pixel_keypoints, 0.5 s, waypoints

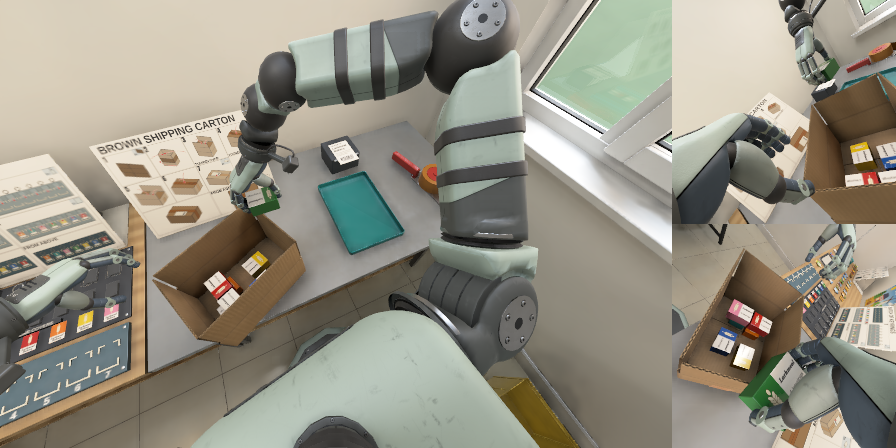R -164 -52 501, 18 47 87, -90 44 -5, 59, tips 13 3 105, 18 75 105, 4 75 105, -11 74 102. L -375 101 398, 31 24 92, -16 97 -20, 48, tips 12 -9 105, 17 -69 105, 4 -69 105, -10 -71 102. Base. Head -32 58. Camera 663, 0 -52 -85

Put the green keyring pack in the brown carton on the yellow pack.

R363486513409510525386540502t500514500i499493500m500495500r500497500 L180583500283615498297553501t500500500i500501500m500500500r500500500 B500500500
